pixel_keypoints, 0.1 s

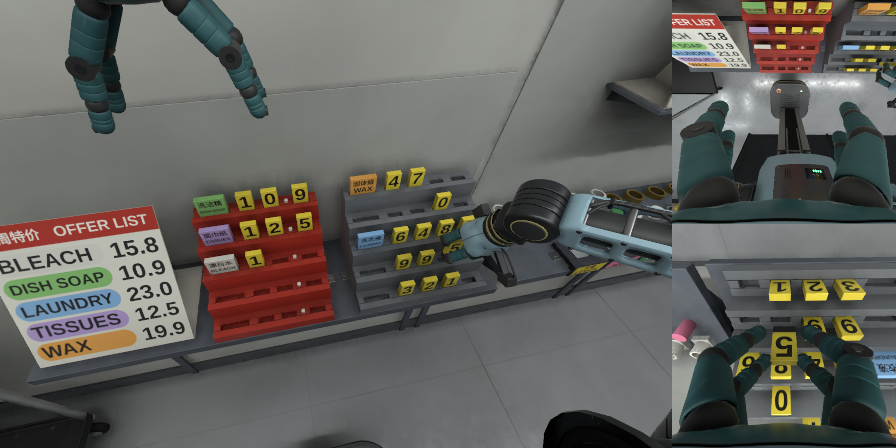R 259 52 615, -8 32 95, -98 15 -13, 35, tips 18 -26 131, 19 26 131, -19 22 132, -19 -22 132. L -141 -114 273, 0 66 75, 98 -15 13, 112, tips 19 66 131, 19 -66 131, -19 -66 131, -19 66 131. Base. Head -11 49. Camera 1450, 0 -66 -75

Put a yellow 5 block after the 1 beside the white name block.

R640511435621534448593541446t500500500i500500500m500486496r500514496 L273093499420306499272326500 B500500500 E500499
